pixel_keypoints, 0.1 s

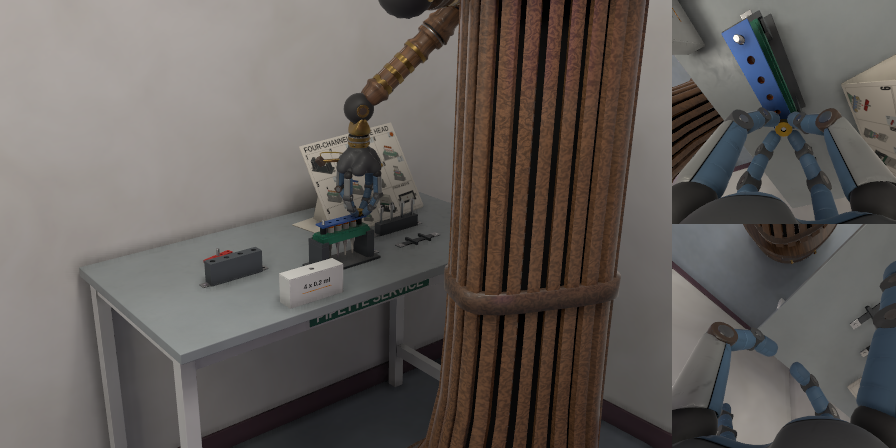R 499 -113 2390, 1 93 35, -62 -27 74, 32, tips 0 -25 163, 146 0 157, 0 26 163, -146 0 157. L 64 -45 2280, 1 94 34, -85 -17 49, 23, tips 0 21 180, 22 -1 180, 0 -22 180, -21 0 179. Base. Camera 909, -1 -94 -35

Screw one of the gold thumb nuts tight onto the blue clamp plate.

R670382500676445499660438501t500500500i499500500m500500500r499500500 L522414500518474499525476501t500489493i484501490m501516491r515499491 B500500500
